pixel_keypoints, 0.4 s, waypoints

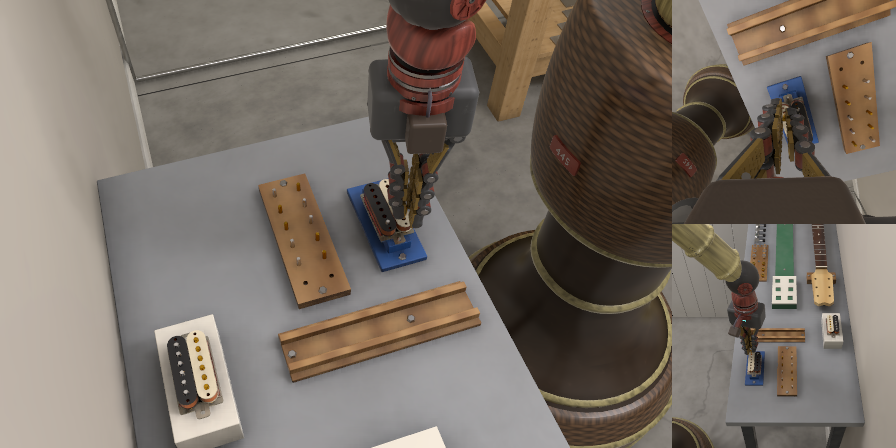R 77 -23 726, 1 60 80, -100 5 -3, 3. Camera 644, 0 -60 -80

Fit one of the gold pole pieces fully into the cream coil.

R579354507578470506560471506
